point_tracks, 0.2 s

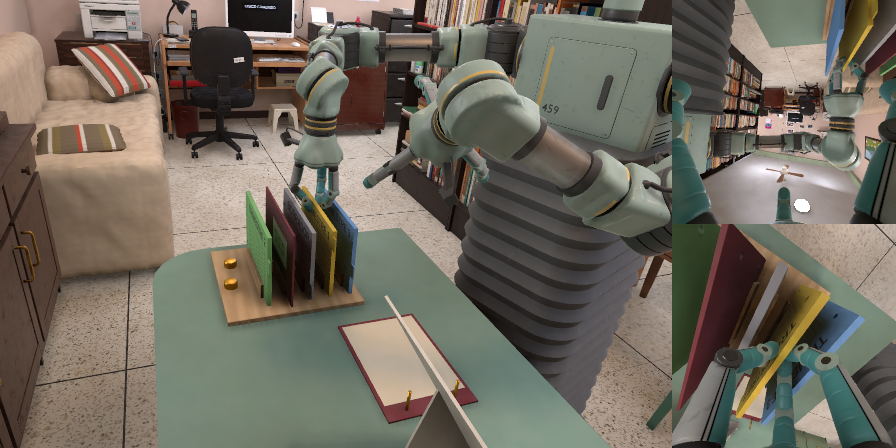R -40 -40 991, -6 89 45, 94 -10 33, 2, tips 0 -14 146, 4 4 145, -6 4 144. L 138 -120 779, -8 5 100, -83 54 -10, 142, tips 0 104 131, 90 -52 133, -90 -52 133. Base. Camera 567, 7 -89 -46
0: (318.2, 146.3, 0.937)
1: (310.0, 203.9, 0.987)
2: (320.5, 202.9, 0.995)
3: (0.000, -0.014, 0.146)
4: (0.004, 0.004, 0.145)
5: (-0.006, 0.004, 0.144)
10: (445.0, 129.0, 0.660)
11: (379.7, 174.3, 0.772)
12: (463.2, 120.2, 0.787)
13: (0.000, 0.104, 0.131)
14: (0.090, -0.052, 0.133)
15: (-0.090, -0.052, 0.133)
base: (0.000, 0.000, 0.000)

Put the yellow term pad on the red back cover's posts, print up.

0: (318.5, 142.7, 0.933)
1: (306.2, 201.0, 0.981)
2: (324.8, 199.4, 0.994)
3: (0.000, 0.009, 0.132)
4: (-0.021, -0.012, 0.122)
5: (0.018, -0.010, 0.124)
10: (445.2, 129.0, 0.660)
11: (379.8, 174.3, 0.771)
12: (463.3, 120.2, 0.787)
14: (0.091, -0.052, 0.133)
15: (-0.091, -0.052, 0.133)
